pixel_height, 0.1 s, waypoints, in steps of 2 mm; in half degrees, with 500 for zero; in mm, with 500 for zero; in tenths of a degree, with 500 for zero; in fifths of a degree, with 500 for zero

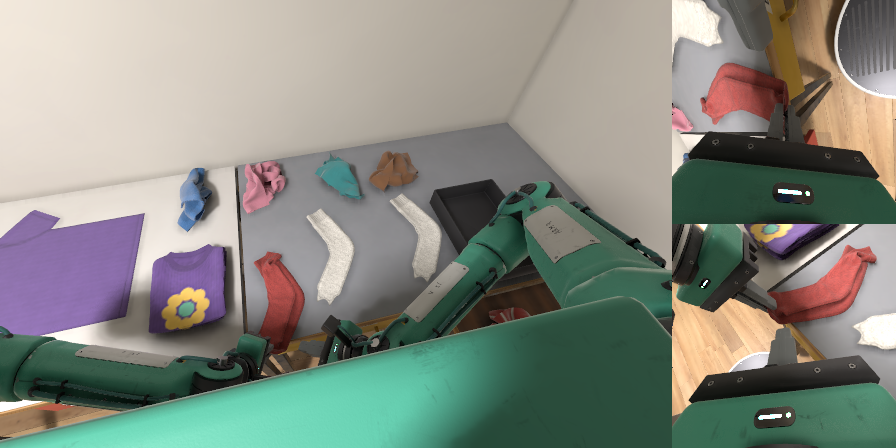R -63 649 147, -73 64 24, 31 -1 95, 0. L -153 685 149, 14 87 47, -25 49 -84, 4. Base. Head -12 54. Camera 1512, 0 81 59, 100 0 0

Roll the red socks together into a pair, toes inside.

R305346432500500500500 L266347416469500509501 B500500500 E499500
